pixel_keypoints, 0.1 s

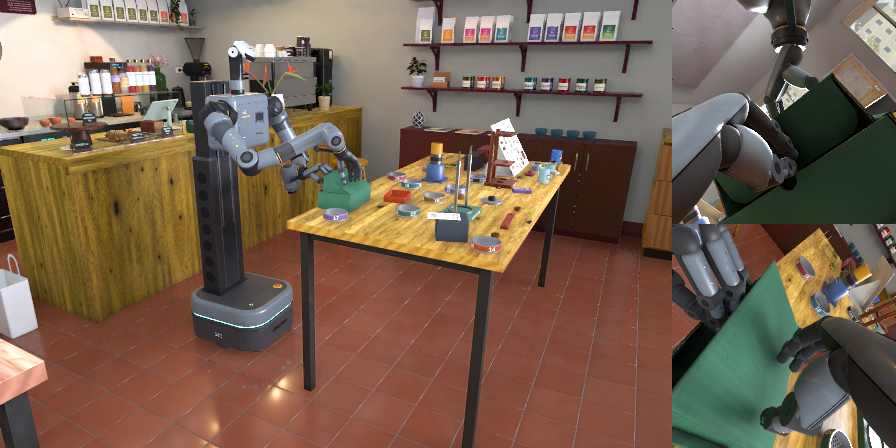R 54 -188 2115, 14 96 23, 50 -27 82, 55, tips 16 11 123, 27 82 125, 6 83 125, -16 83 121. L -21 -186 2192, 77 62 -14, -50 73 47, 0, tips 16 -40 123, 24 -51 124, 6 -48 123, -13 -52 121. Base. Camera 615, 0 -95 -32

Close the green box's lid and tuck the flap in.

R508395505505440501515435506i500501500m500500500r500500500 L472410503491437502493432502t501497500i500502499m500497501r500500500 B500500500
